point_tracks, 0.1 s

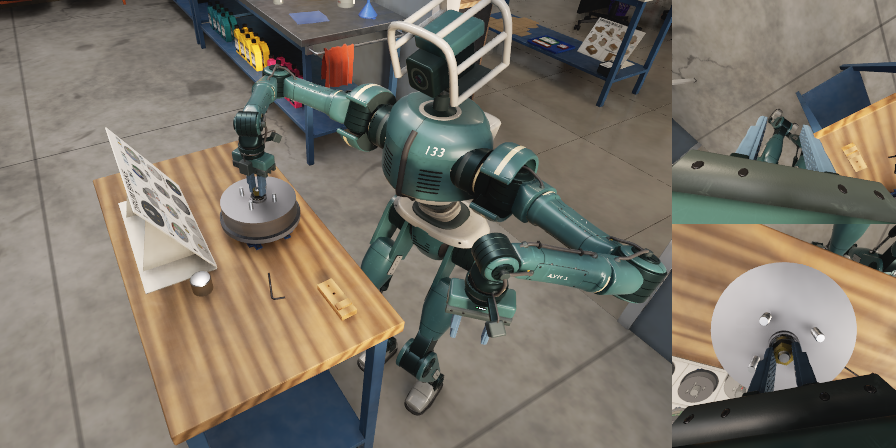R -222 -98 1320, 0 75 67, 87 33 -37, 23. L 252 207 883, -1 74 67, -97 -18 19, 46. Base. Camera 947, 1 -75 -67
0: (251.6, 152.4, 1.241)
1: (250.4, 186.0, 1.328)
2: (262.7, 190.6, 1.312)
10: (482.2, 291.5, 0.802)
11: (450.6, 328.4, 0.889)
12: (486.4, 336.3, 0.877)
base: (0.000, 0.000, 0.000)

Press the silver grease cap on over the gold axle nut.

0: (252.3, 152.5, 1.240)
1: (255.7, 186.6, 1.326)
2: (258.6, 190.3, 1.313)
10: (482.5, 291.6, 0.802)
11: (450.8, 328.5, 0.889)
12: (486.6, 336.3, 0.877)
